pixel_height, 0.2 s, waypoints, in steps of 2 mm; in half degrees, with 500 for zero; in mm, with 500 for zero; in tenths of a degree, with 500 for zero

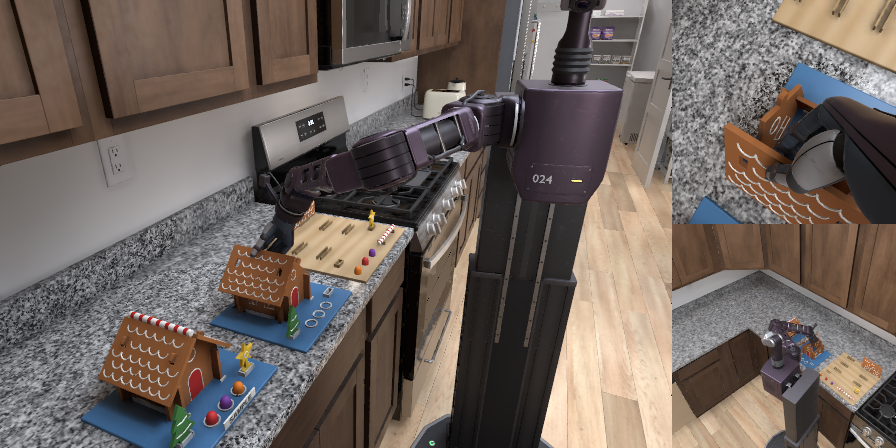R -188 479 912, -67 60 -43, 15 68 72, 3, tips 12 30 105, 18 45 106, 4 45 105, -11 41 103, -23 41 91. Base. Camera 1544, -1 41 91, 100 1 0

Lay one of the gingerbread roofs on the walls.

R256253531499500501497t499516494i499489496m499499500r501495497l500500500 B500500500
